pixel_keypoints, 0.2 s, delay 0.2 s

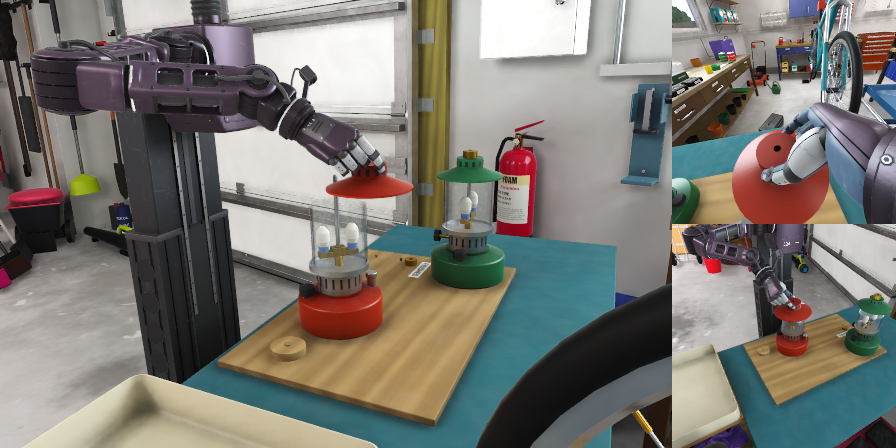R 50 -88 808, 61 55 56, 55 21 -81, 34, tips 13 5 105, 13 64 105, 5 38 53, -9 36 47, -18 35 43. Base. Camera 1281, -4 -96 -28

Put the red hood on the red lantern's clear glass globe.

R468305554497379558516381585t501519498i502482496m500499501r500500500l500500500 B500500500
